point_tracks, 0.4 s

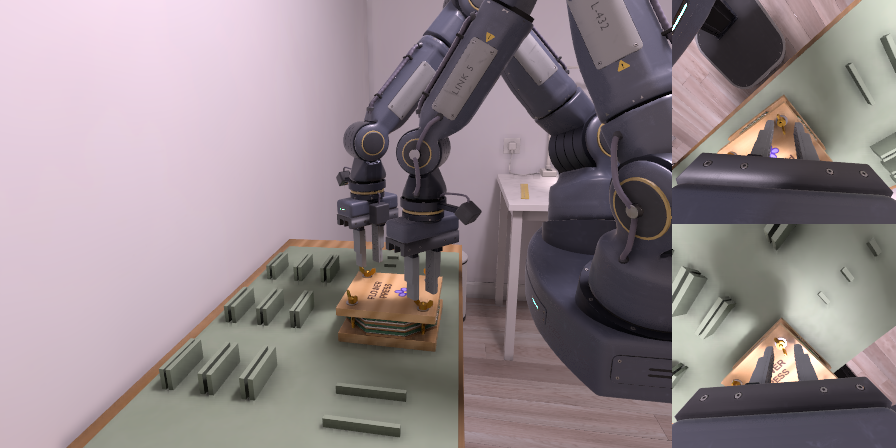R 65 65 912, 5 96 27, 83 -19 52, 28. L 139 104 763, 4 96 28, -86 18 -48, 28. Base. Camera 1252, -5 -96 -28
0: (366.5, 196.0, 0.879)
1: (358.4, 259.6, 0.900)
2: (378.3, 253.9, 0.925)
10: (422.0, 216.0, 0.729)
11: (409.6, 291.2, 0.751)
12: (432.6, 283.8, 0.775)
base: (0.000, 0.000, 0.000)

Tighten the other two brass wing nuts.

0: (363.9, 197.4, 0.877)
1: (356.5, 261.4, 0.896)
2: (375.2, 255.1, 0.924)
10: (424.4, 216.5, 0.732)
11: (412.7, 291.7, 0.754)
12: (434.3, 283.7, 0.779)
